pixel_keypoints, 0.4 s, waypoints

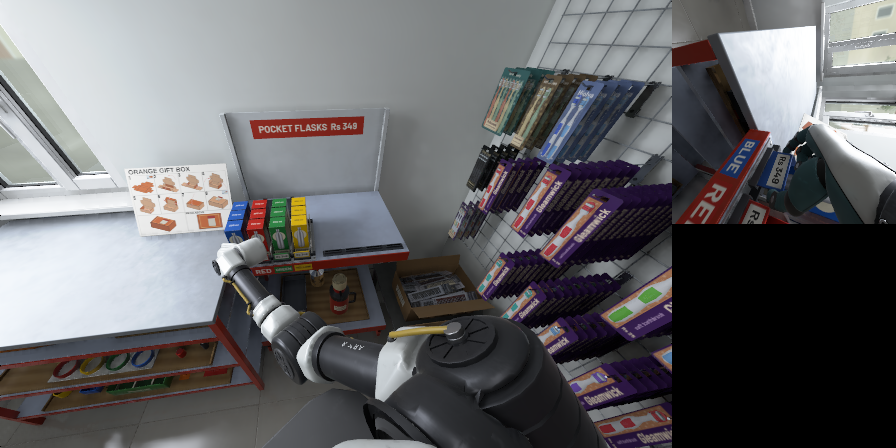R -357 126 820, -7 10 99, -99 11 -8, 35, tips 14 12 124, 15 82 125, 6 44 67, -10 41 59, -21 40 54. Base. Head -40 40. Camera 674, 0 -76 -65

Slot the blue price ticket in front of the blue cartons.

R390553503408549502397551502t500505499i500495500m500500500r500500500l501500500 B500500500 E501500
